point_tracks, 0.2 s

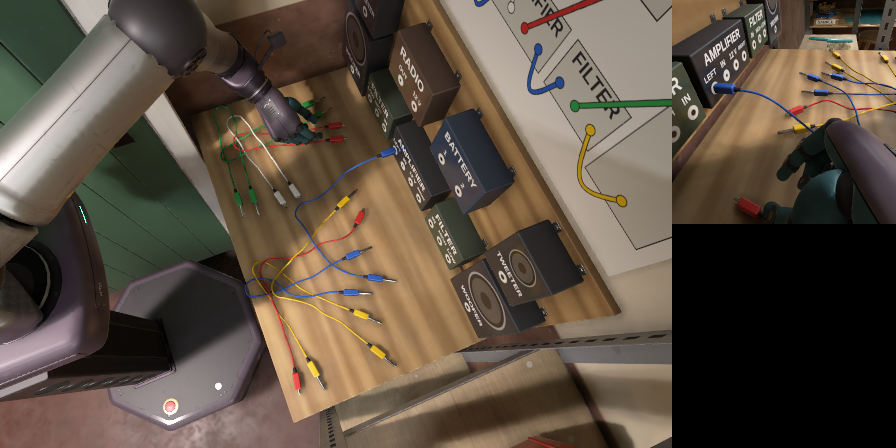R -45 -209 916, 59 5 81, 30 91 -28, 11, tips 15 28 124, 15 66 126, 6 43 74, -10 40 66, -22 39 60. Base. Camera 892, 4 -30 -95
0: (275.4, 111.6, 0.819)
1: (312.2, 120.2, 0.920)
2: (316.4, 132.6, 0.911)
3: (0.015, 0.028, 0.124)
4: (0.015, 0.066, 0.126)
5: (0.006, 0.043, 0.074)
6: (-0.010, 0.040, 0.066)
7: (-0.022, 0.039, 0.060)
base: (0.000, 0.000, 0.000)

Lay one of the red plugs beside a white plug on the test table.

0: (275.0, 112.3, 0.824)
1: (311.5, 120.8, 0.925)
2: (315.7, 133.1, 0.917)
4: (0.015, 0.065, 0.125)
7: (-0.021, 0.039, 0.060)
